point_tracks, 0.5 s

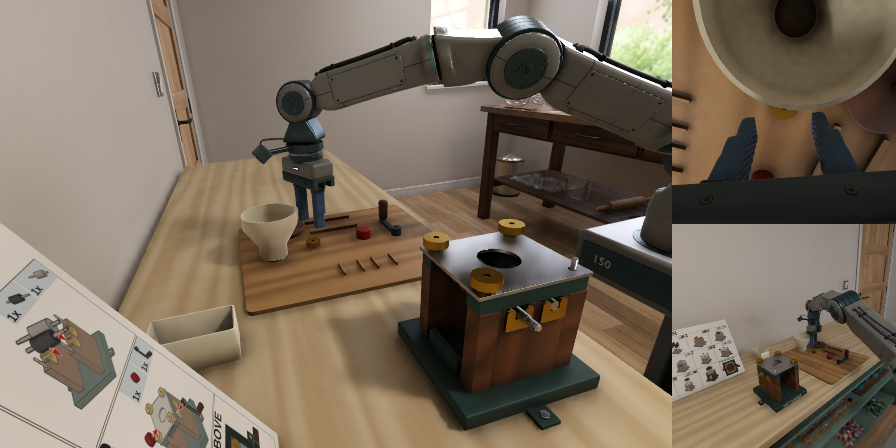R -50 -12 731, 6 92 39, -62 -27 74, 45. Base. Camera 342, -6 -92 -39
0: (304.9, 158.0, 0.685)
1: (319.7, 221.3, 0.707)
2: (301.4, 212.9, 0.755)
base: (0.000, 0.000, 0.000)

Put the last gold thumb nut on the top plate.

0: (307.0, 183.0, 0.703)
1: (321.4, 244.0, 0.726)
2: (303.3, 234.3, 0.774)
